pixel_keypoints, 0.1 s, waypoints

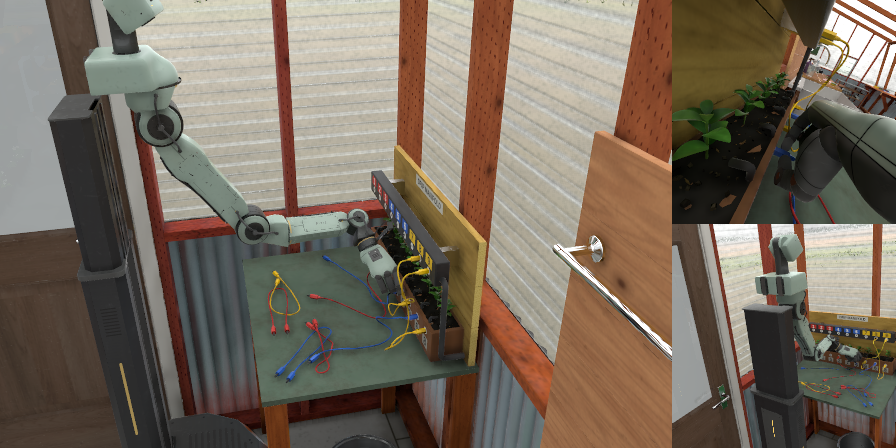R 192 216 1899, 38 88 28, 19 23 -96, 1, tips 20 41 129, 25 69 133, 8 54 76, -13 52 67. Base. Camera 1121, -2 -89 -45

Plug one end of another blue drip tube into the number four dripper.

R546550500557598502560604495t501490500i498511498m500498508r500499506 B500500500
